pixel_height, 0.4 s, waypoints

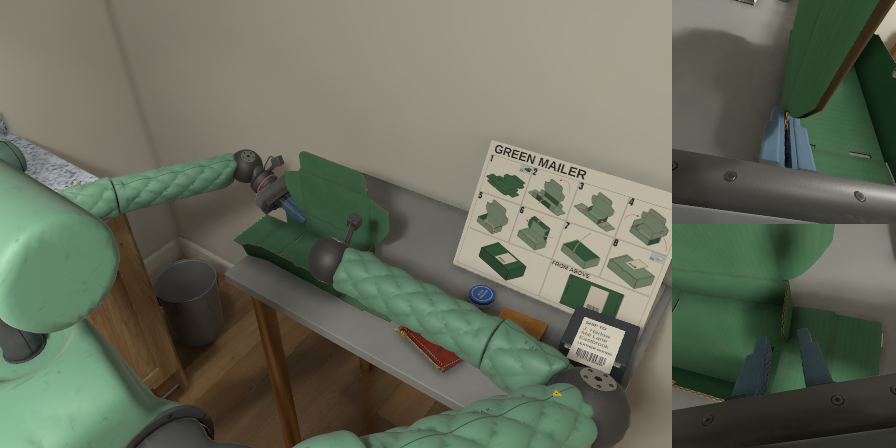R -22 917 1004, 22 67 70, 96 -3 -27, 28. L -154 960 1227, 71 42 -57, -63 0 -78, 3. Base. Camera 1007, -5 63 78, 100 7 0

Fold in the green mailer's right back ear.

R337273073515547496500 L303217046501500500498 B500500500
